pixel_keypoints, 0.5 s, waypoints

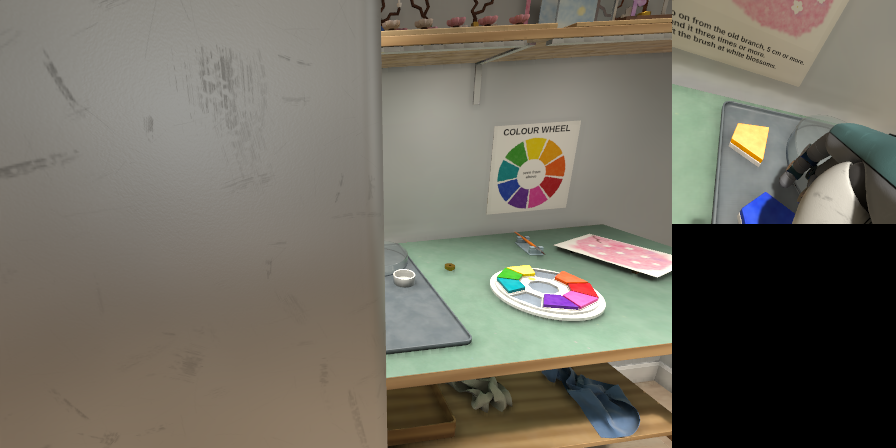R -33 113 842, -15 90 42, 47 -31 82, 35, tips 15 12 124, 15 81 125, 7 44 74. Base. Camera 406, -6 -95 -31

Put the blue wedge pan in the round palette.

R470506507488568495484555502t500499500i500500500m500500500 B500500500
